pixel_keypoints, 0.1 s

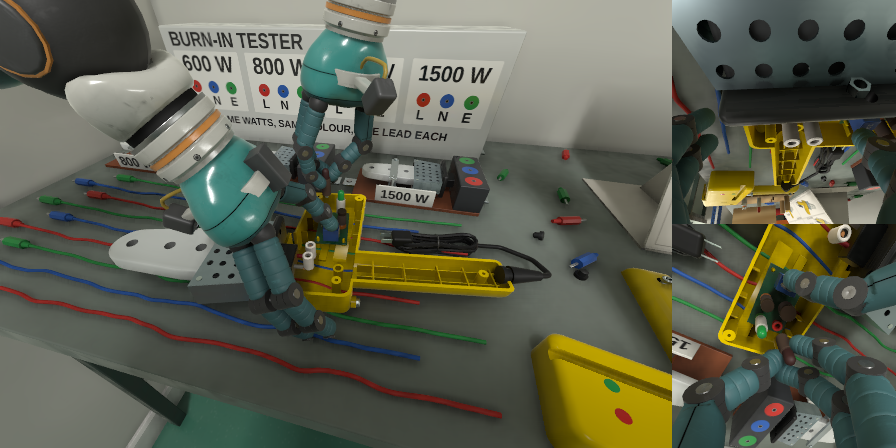R -11 -67 333, -19 72 66, -90 13 -41, 0, tips 0 -8 145, 12 12 148, -12 -1 143. L -15 43 268, 53 62 58, 10 -72 68, 110, tips 0 65 145, 12 -62 147, -12 -63 147. Base. Head 14 40. Camera 246, 0 -77 -64

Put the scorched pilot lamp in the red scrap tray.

R511243475497407480483408480t500509496i500485493m500498499 L402453558488519518472654543t500491502i500500500m500500500 B500500500
